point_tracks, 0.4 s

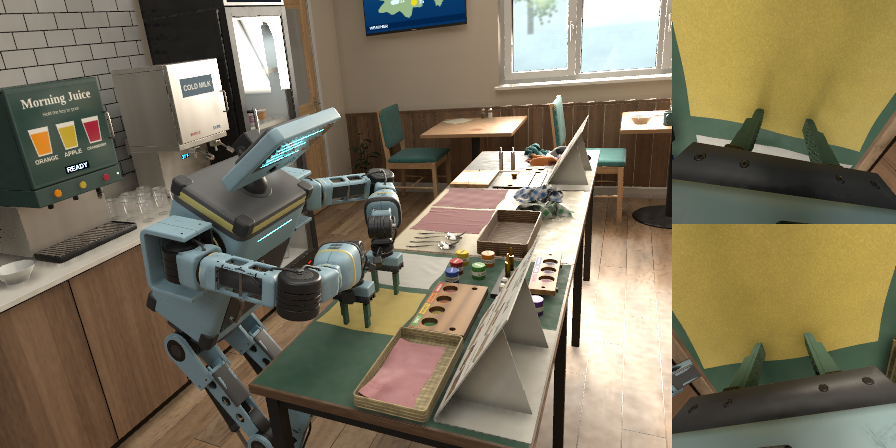R 59 274 1494, 11 94 32, 89 5 -46, 55. L 158 204 1659, 12 94 33, -88 -6 47, 56. Base. Camera 769, -12 -94 -33
0: (351.6, 281.8, 1.455)
1: (344.0, 318.3, 1.512)
2: (368.2, 322.0, 1.477)
10: (382.0, 253.0, 1.619)
11: (374.4, 286.7, 1.677)
12: (396.6, 289.5, 1.641)
base: (0.000, 0.000, 0.000)

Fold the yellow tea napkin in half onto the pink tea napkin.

0: (351.9, 282.8, 1.456)
1: (344.8, 319.3, 1.512)
2: (367.6, 322.9, 1.479)
10: (382.2, 253.9, 1.620)
11: (375.1, 287.6, 1.677)
12: (396.1, 290.3, 1.643)
